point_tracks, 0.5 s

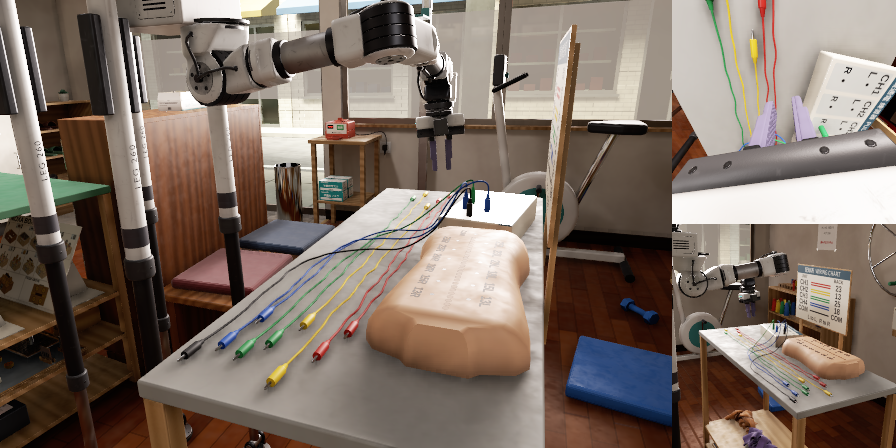R 261 -145 1198, 10 97 23, 99 -6 -15, 22. Base. Camera 1130, -3 -96 -30
0: (438.2, 114.7, 1.171)
1: (432.1, 164.9, 1.202)
2: (449.3, 163.5, 1.195)
base: (0.000, 0.000, 0.000)

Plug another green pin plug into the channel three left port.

0: (410.6, 143.5, 1.191)
1: (407.8, 176.8, 1.289)
2: (423.5, 177.0, 1.275)
